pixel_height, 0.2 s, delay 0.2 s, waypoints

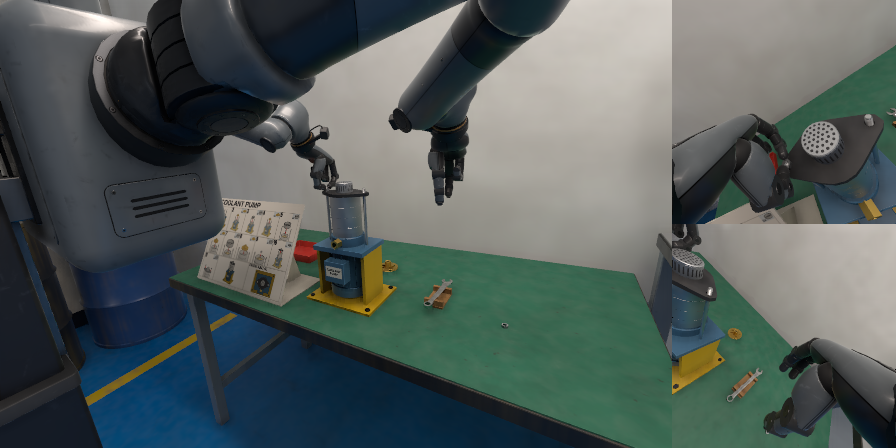R 214 136 658, 0 100 0, 40 0 92, 62, tips 17 8 123, 27 86 125, 6 86 125, -13 41 66. L -41 145 879, 1 100 0, -46 1 -89, 0, tips 17 -34 107, 25 -58 109, 6 -45 64, -13 -42 57. Base. Camera 456, -2 27 96, 100 8 0

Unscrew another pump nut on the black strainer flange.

R441193319500500500501t500500500i500500500m500501500r500500499 L325189310499394500499t501492497i499507496m500500500r500500500 B500500500
